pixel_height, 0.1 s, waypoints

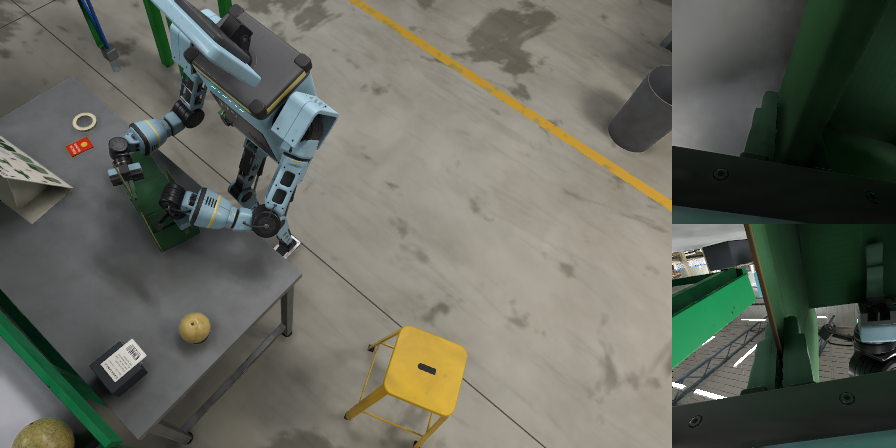R -592 1541 888, 39 10 -91, 92 4 40, 2. L -401 1570 782, 1 100 -4, -62 4 79, 12. Base. Camera 1647, 8 88 47, 100 -9 0

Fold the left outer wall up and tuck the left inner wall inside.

R133197107499498500498 L184228074498500498497 B500500500
